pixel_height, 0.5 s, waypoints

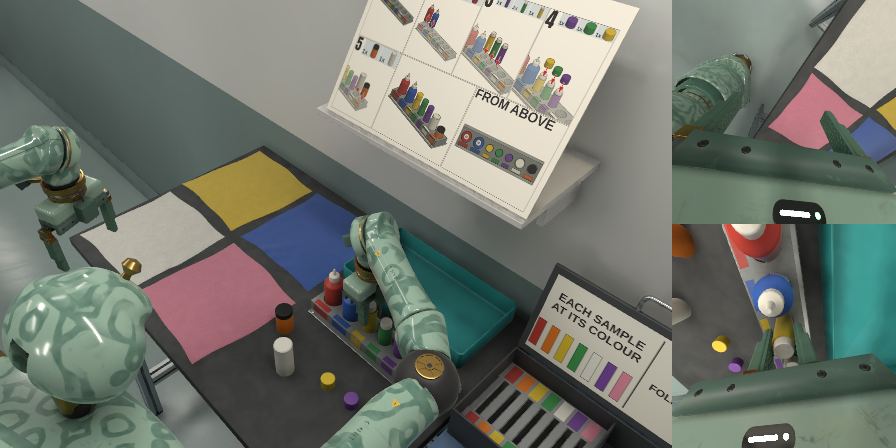R 69 888 743, 0 100 0, 74 0 68, 27. L -461 740 787, 1 100 -1, 47 0 88, 110. Base. Camera 962, 0 66 75, 100 0 0

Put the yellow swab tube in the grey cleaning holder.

R369318057500499499495 L087243221500499500500
